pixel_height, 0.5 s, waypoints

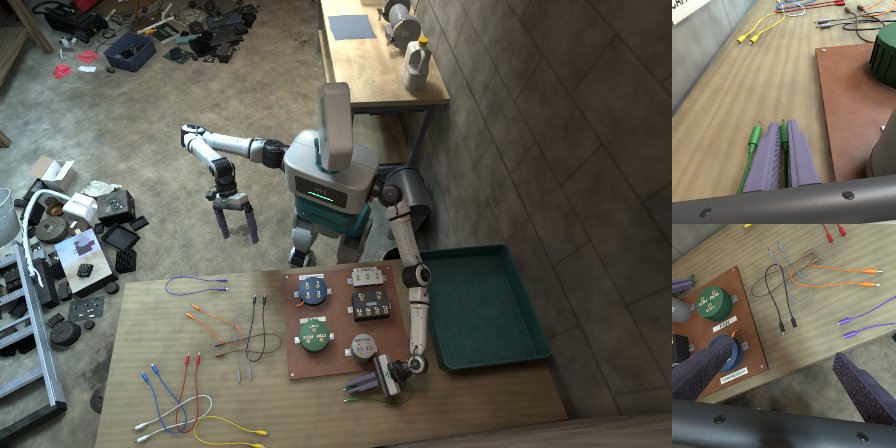R -277 1144 622, 18 82 -55, -85 41 33, 128. L 135 1394 159, -84 50 -22, -26 0 97, 11. Base. Camera 1411, 5 86 52, 100 -6 0

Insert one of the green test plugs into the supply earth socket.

R240236267 L351385059500500500489
